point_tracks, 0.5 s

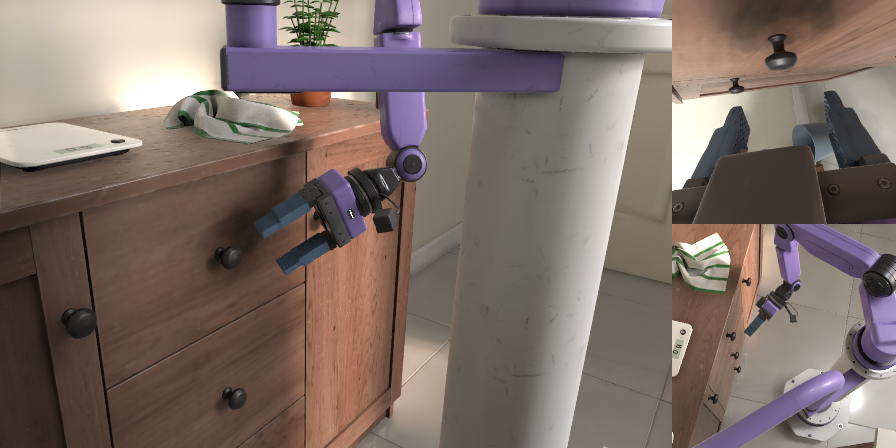R -81 29 783, -84 53 -14, 30 66 69, 70. Camera 980, 2 -94 -34
0: (349.0, 198.8, 0.800)
1: (263.5, 223.0, 0.752)
2: (287.7, 264.4, 0.814)

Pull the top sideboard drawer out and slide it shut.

0: (383.4, 185.8, 0.790)
1: (299.1, 209.4, 0.742)
2: (320.7, 252.4, 0.804)
